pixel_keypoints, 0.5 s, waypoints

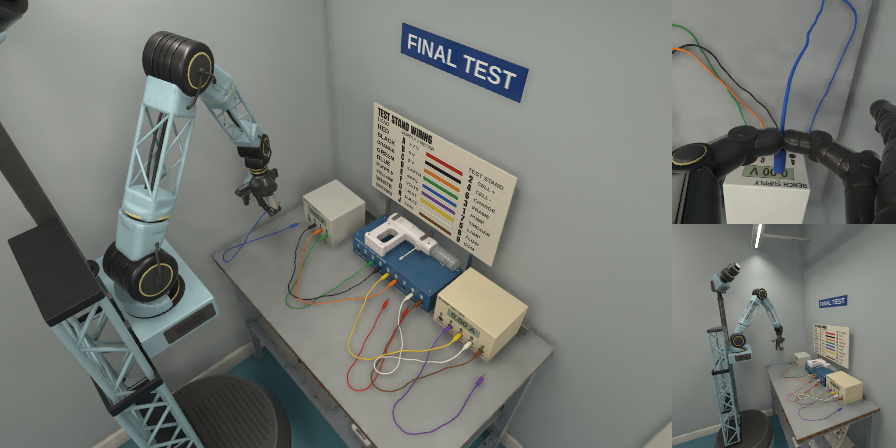R -244 -50 1642, 5 71 71, -65 -51 56, 0, tips 0 -13 158, 30 95 176, 0 7 160, -30 98 175. Camera 1326, -4 -72 -69

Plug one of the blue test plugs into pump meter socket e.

R411390415419438418415434419t500508495i500500500m500487492r500496502
